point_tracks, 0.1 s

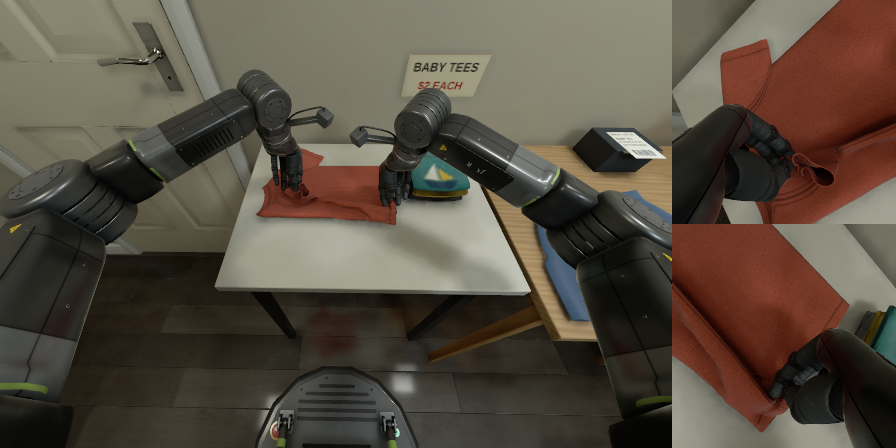R 125 -51 568, 3 87 48, -7 -48 87, 0, tips 13 58 116, 21 47 122, 3 59 127, -12 51 121, -28 53 109. L -104 -89 581, -2 88 48, -6 48 -88, 0, tips 16 -52 120, 22 -60 127, 4 -56 125, -12 -50 122, -28 -52 110. Base. Camera 1238, 0 -59 -81
0: (390.8, 151.4, 0.510)
1: (387.8, 203.8, 0.559)
2: (385.7, 200.4, 0.577)
3: (0.013, 0.058, 0.116)
4: (0.021, 0.047, 0.122)
5: (0.003, 0.059, 0.127)
6: (-0.012, 0.051, 0.121)
7: (-0.028, 0.053, 0.109)
10: (289.6, 136.2, 0.524)
11: (292.1, 188.6, 0.573)
12: (293.9, 185.8, 0.590)
13: (0.016, -0.052, 0.120)
14: (0.022, -0.060, 0.127)
15: (0.004, -0.056, 0.125)
16: (-0.012, -0.050, 0.122)
17: (-0.028, -0.052, 0.110)
base: (0.000, 0.000, 0.000)

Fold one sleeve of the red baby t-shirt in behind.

0: (391.3, 150.5, 0.510)
1: (388.2, 202.9, 0.560)
2: (386.0, 199.6, 0.577)
3: (0.019, 0.075, 0.105)
4: (0.020, 0.036, 0.115)
5: (0.004, 0.045, 0.119)
6: (-0.012, 0.051, 0.122)
10: (289.3, 138.7, 0.520)
11: (291.9, 191.4, 0.569)
12: (293.7, 188.5, 0.586)
13: (0.020, -0.076, 0.103)
14: (0.020, -0.033, 0.115)
15: (0.005, -0.045, 0.120)
